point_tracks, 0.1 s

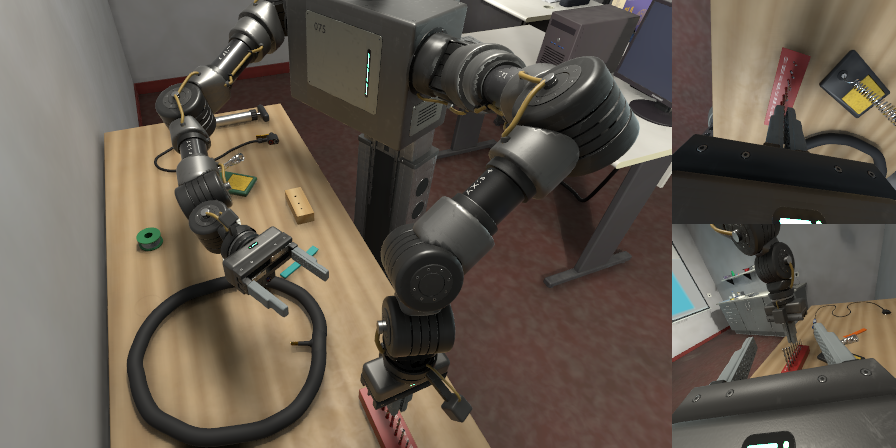R -52 101 686, 76 46 -46, -65 51 -56, 80. L 92 271 673, -2 73 68, -91 27 -31, 4. Base. Camera 762, 2 -73 -68
0: (248.5, 250.7, 0.741)
1: (322.5, 269.9, 0.714)
2: (277.4, 308.8, 0.658)
10: (406.1, 361.5, 0.592)
11: (389.0, 406.1, 0.670)
12: (402.7, 399.9, 0.677)
base: (0.000, 0.000, 0.000)

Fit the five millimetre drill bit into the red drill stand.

0: (248.5, 250.7, 0.741)
1: (322.6, 270.0, 0.714)
2: (277.5, 308.9, 0.658)
10: (405.7, 364.1, 0.596)
11: (389.6, 407.8, 0.674)
12: (401.3, 402.5, 0.681)
